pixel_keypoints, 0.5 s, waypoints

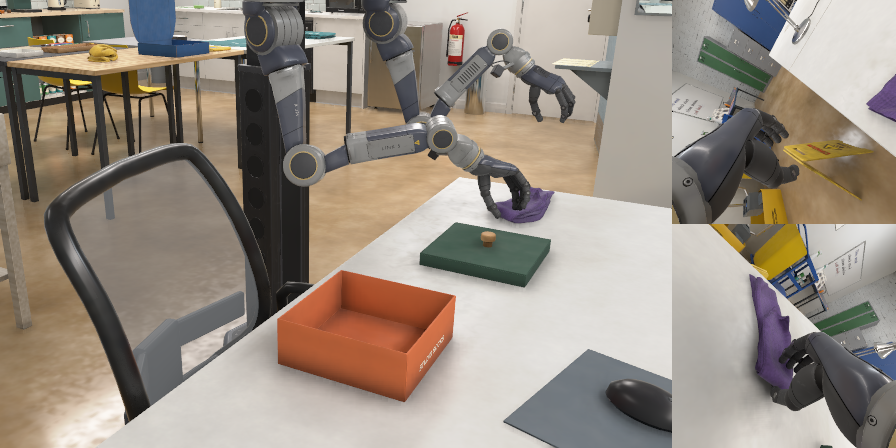R 385 -35 1536, 31 95 10, 89 -32 33, 38, tips 14 21 124, 21 74 125, 4 73 125, -13 72 122, -27 75 109. L 562 -280 1774, 28 83 48, -80 -8 60, 46, tips 15 -17 124, 21 -77 126, 4 -77 125, -13 -78 122, -28 -80 109. Base. Camera 504, 2 -94 -34

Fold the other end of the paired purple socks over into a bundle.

R655401502662482503677471501t501506500i500493500m500492500r500489500l500490500 L707275500701339499724339501t500501500i500500500m500500500r500500500l500500500 B500500500
